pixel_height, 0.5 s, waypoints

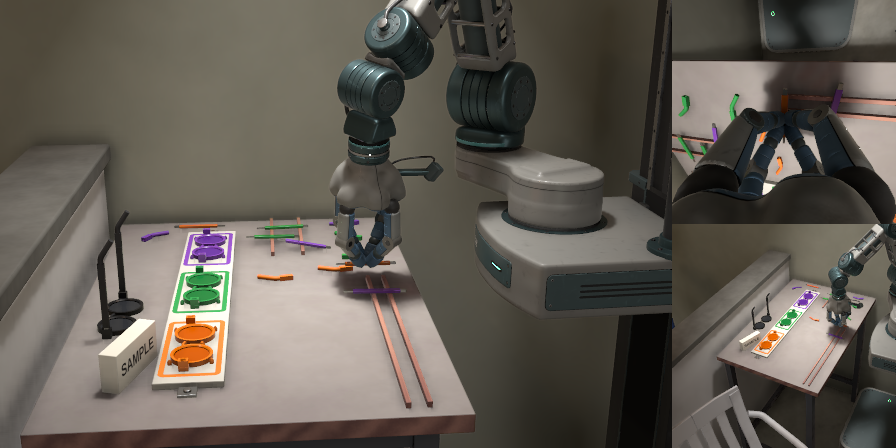R 43 449 1245, -2 98 18, -65 13 -75, 3, tips 0 -10 159, 13 0 157, 0 12 157, -11 0 158. Base. Camera 494, 0 31 95, 100 0 0

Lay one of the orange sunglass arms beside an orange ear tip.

R367254045500500500497t500509495i491500495m500493496r510500494 B500500500
